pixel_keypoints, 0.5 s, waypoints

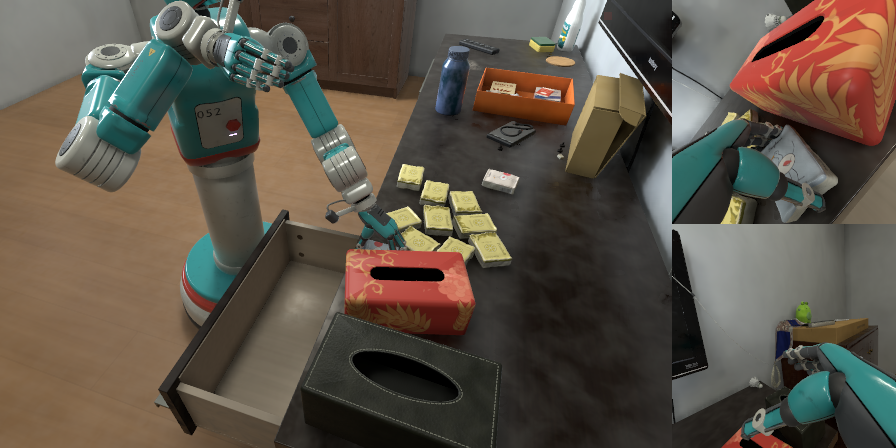R -60 -189 481, 93 32 17, 4 36 -93, 63, tips 10 -8 81, 14 69 82, 3 70 83, -8 70 80, -19 69 68. L 73 56 706, -6 84 54, -90 -28 33, 63, tips 10 6 82, 13 -69 82, 3 -69 82, -8 -67 80, -18 -66 69. Camera 1022, 0 -76 -65

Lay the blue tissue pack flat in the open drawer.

R351206500 L551426458524513459559529466t500494501i500503501m500503500r500505501l500503501
